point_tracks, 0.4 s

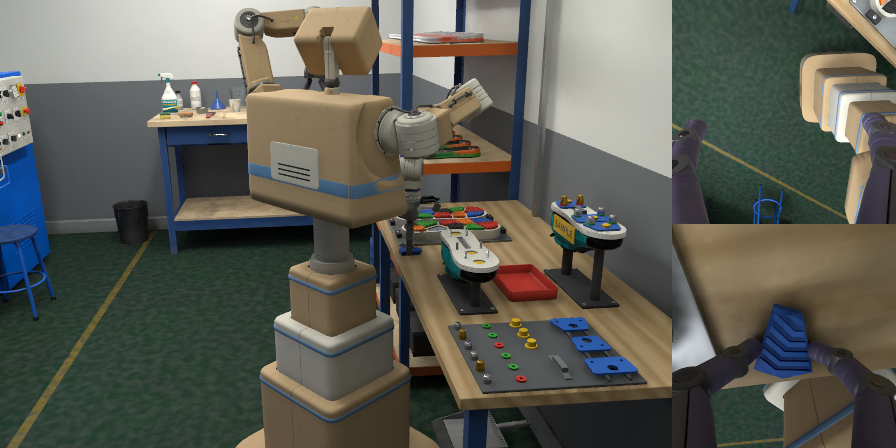R 216 69 1877, 2 95 30, -13 30 -94, 37, tips 0 -27 146, 0 27 146. L -65 -383 2118, 2 96 30, 68 20 -70, 126, tips 0 75 146, 0 -74 147. Base. Camera 649, -2 -95 -30
0: (409.2, 207.3, 1.841)
1: (408.7, 243.4, 1.904)
2: (408.3, 249.9, 1.850)
3: (0.000, -0.027, 0.146)
4: (0.000, 0.027, 0.146)
10: (314.2, 70.2, 2.082)
11: (330.3, 109.0, 2.067)
12: (301.1, 105.7, 2.169)
13: (0.000, 0.075, 0.146)
14: (0.000, -0.074, 0.147)
base: (0.000, 0.000, 0.000)

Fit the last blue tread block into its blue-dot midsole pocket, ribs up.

0: (412.9, 192.8, 1.843)
1: (414.3, 230.7, 1.894)
2: (409.0, 234.5, 1.859)
3: (0.000, -0.018, 0.144)
4: (0.000, 0.014, 0.143)
10: (314.1, 70.2, 2.082)
11: (330.2, 109.0, 2.067)
12: (301.1, 105.7, 2.169)
